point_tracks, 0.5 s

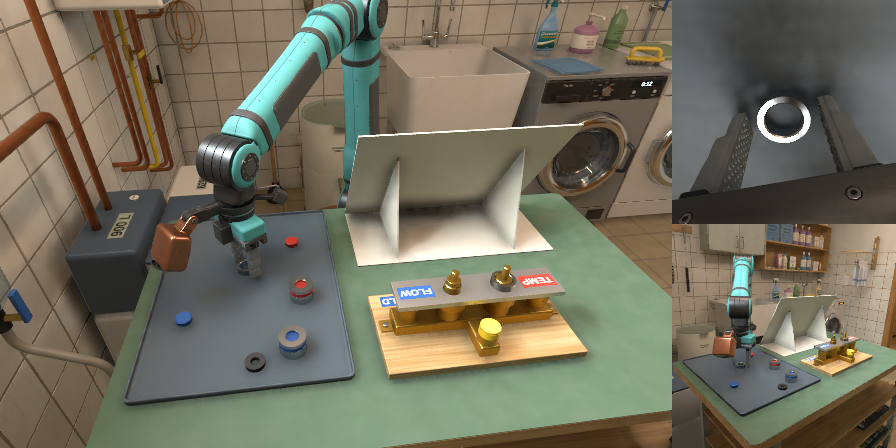R -178 78 828, 0 82 58, 66 43 -61, 52. Base. Camera 1392, 0 -82 -58
0: (236.6, 212.2, 0.759)
1: (235.7, 254.0, 0.850)
2: (255.1, 271.8, 0.806)
base: (0.000, 0.000, 0.000)

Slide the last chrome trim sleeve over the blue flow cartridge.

0: (237.0, 212.6, 0.759)
1: (239.0, 256.7, 0.844)
2: (252.5, 269.2, 0.813)
